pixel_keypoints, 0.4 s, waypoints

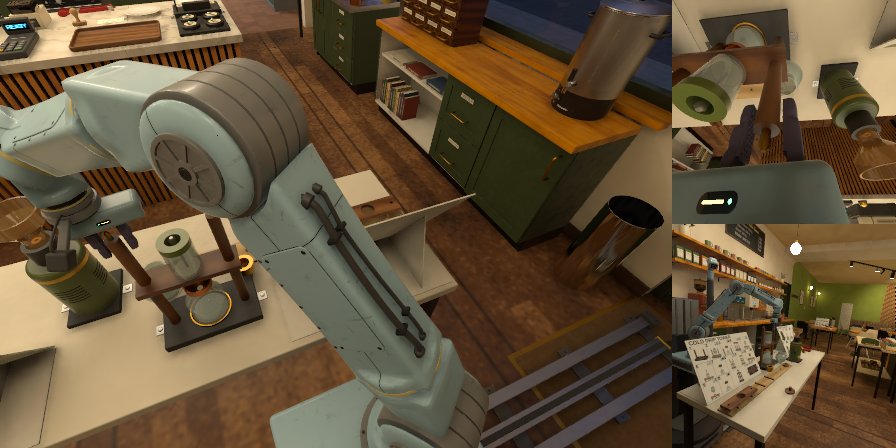R -373 41 533, 1 68 73, -87 36 -33, 29. Base. Camera 697, 0 -67 -74

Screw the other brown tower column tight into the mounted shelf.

R230461486285525505266561473 B500500500
